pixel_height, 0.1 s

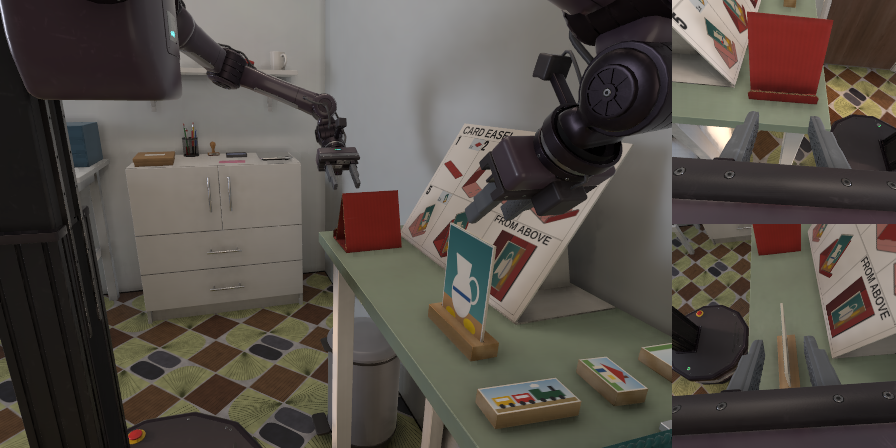R 191 132 472, -20 67 72, 96 0 26, 40. L 28 222 1044, 24 53 -81, -96 0 -28, 50. Base. Camera 328, 0 30 95, 100 -1 0

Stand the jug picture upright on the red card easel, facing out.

R485212189500499500494 L345182106500500500500 B500500500
